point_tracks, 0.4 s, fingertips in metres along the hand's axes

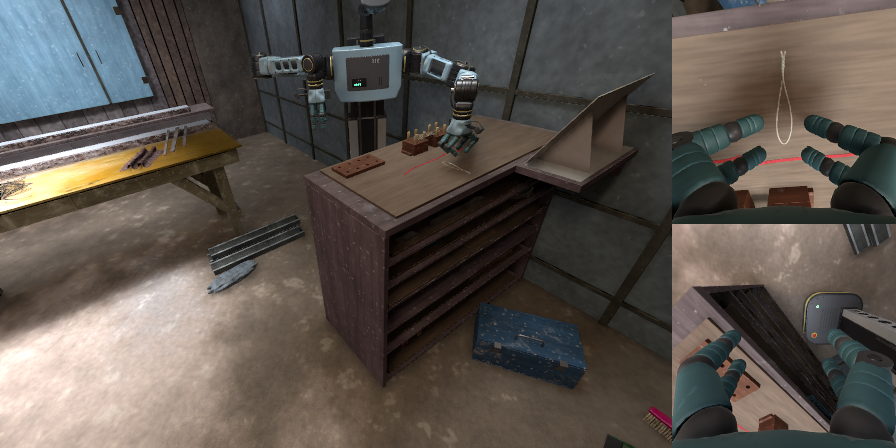R -68 -424 1275, 8 82 57, 4 -57 82, 89, tips 18 -53 131, 19 53 131, -19 53 131, -19 -53 131. L 436 -250 1111, 8 82 57, -89 32 -33, 34, tips 19 25 110, 19 -25 110, -19 -25 110, -19 25 110. Base. Camera 1403, -8 -82 -57
0: (315.3, 90.7, 1.207)
1: (317.6, 125.4, 1.230)
2: (319.7, 117.5, 1.320)
3 thumb: (0.018, -0.053, 0.131)
4 index: (0.019, 0.053, 0.131)
5 middle: (-0.019, 0.053, 0.131)
6 ring: (-0.019, -0.053, 0.131)
10: (460.1, 120.8, 1.043)
11: (449.4, 155.9, 1.102)
12: (460.7, 152.3, 1.120)
13 thumb: (0.019, 0.025, 0.110)
14 index: (0.019, -0.025, 0.110)
15 middle: (-0.019, -0.025, 0.110)
16 ring: (-0.019, 0.025, 0.110)
base: (0.000, 0.000, 0.000)

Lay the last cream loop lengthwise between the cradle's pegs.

0: (315.3, 90.7, 1.207)
1: (317.6, 125.5, 1.230)
2: (319.7, 117.5, 1.320)
10: (460.5, 128.7, 1.050)
11: (449.9, 163.2, 1.110)
12: (460.9, 159.5, 1.128)
14 index: (0.019, -0.026, 0.109)
15 middle: (-0.019, -0.026, 0.109)
16 ring: (-0.019, 0.026, 0.109)
